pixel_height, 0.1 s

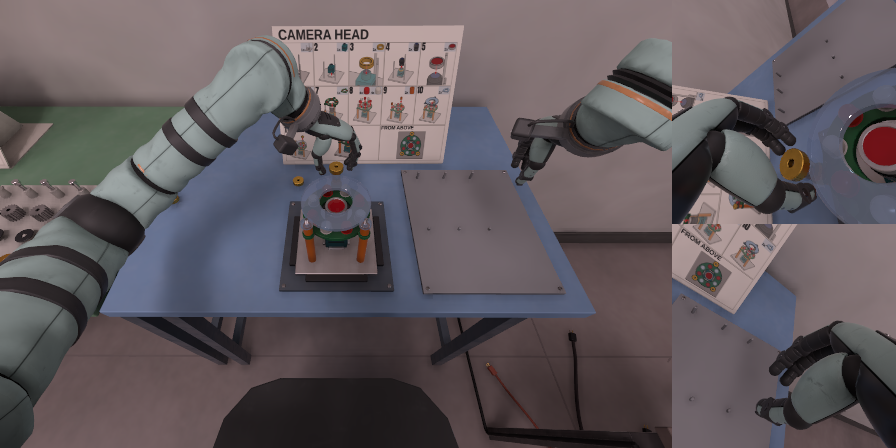R 286 306 317, 0 100 0, 35 0 94, 23, tips 13 22 105, 20 57 105, 5 57 105. L -1 358 381, -2 100 0, -93 -1 -38, 38, tips 12 -14 104, 20 -64 105, 6 -65 105. Base. Head 0 48. Camera 509, 0 82 58, 100 0 0

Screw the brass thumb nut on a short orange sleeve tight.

R521169203500500500500t500500500i500501500m500501500 L335165152500449499499t500500500i500500500m500499500 B500500500 E500500
